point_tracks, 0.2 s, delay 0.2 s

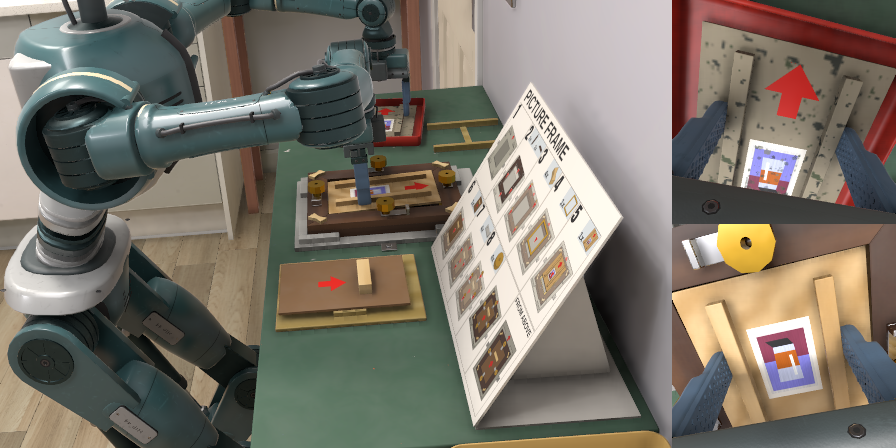R 44 -62 1425, 12 89 44, -2 -44 90, 82. L 97 -232 1782, 9 88 47, 99 -2 -16, 82. Base. Camera 662, -8 -88 -47
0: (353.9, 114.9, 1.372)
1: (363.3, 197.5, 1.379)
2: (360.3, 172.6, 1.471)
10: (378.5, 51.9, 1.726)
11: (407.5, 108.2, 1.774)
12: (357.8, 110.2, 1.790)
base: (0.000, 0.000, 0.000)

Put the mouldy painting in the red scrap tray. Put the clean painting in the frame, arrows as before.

0: (356.4, 121.1, 1.375)
1: (363.7, 202.6, 1.387)
2: (360.8, 178.4, 1.471)
10: (378.4, 51.7, 1.726)
11: (405.7, 108.1, 1.774)
12: (359.4, 109.9, 1.790)
